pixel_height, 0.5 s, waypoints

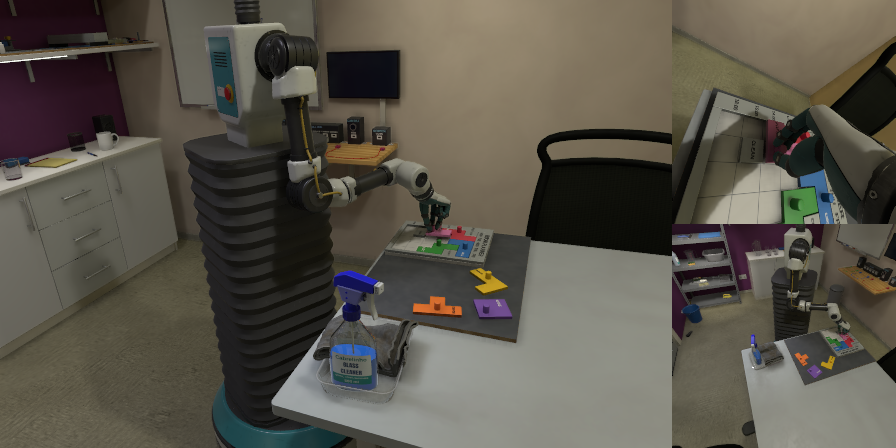R 270 607 1405, 5 100 1, 72 -4 70, 6, tips 15 34 124, 24 54 125, 6 57 125, -10 43 56, -22 42 51. Base. Camera 664, -2 38 92, 100 5 0

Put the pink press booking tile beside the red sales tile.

R432227048499500500494t501510497i499495498m500495498r500500500l500500500 B500500500
